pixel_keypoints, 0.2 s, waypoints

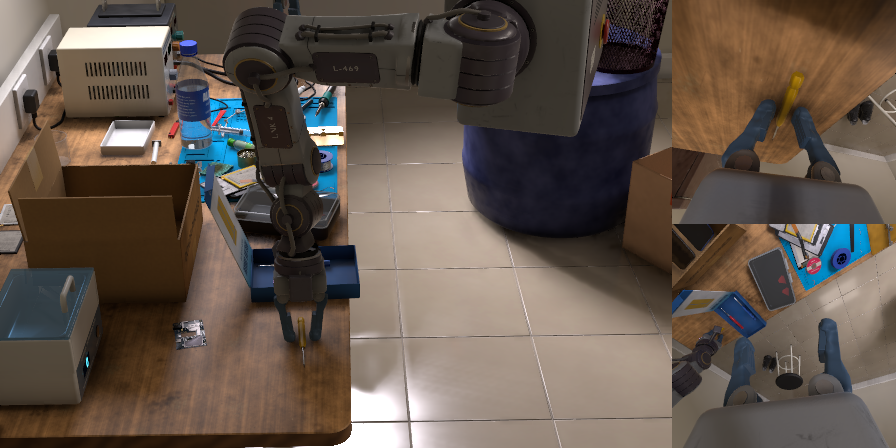R -77 -304 1764, 2 87 50, 30 -48 83, 72. L -48 153 1597, 3 96 29, 100 -5 5, 19. Base. Camera 1689, -2 -87 -50

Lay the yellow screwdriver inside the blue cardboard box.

R448119500 L463542501474659500460660501 B500500500
